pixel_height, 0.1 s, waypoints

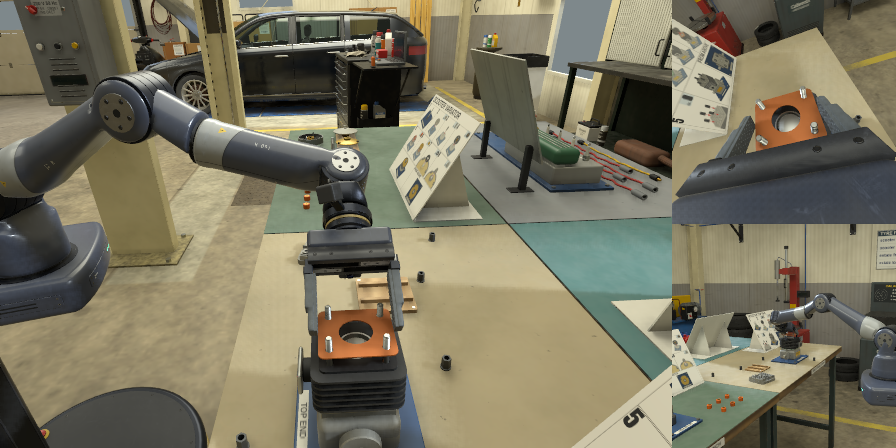R 14 330 382, 4 52 -85, -100 1 -4, 92. Base. Camera 505, -1 46 89, 100 3 0

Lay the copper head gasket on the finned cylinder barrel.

R354324169498500499495
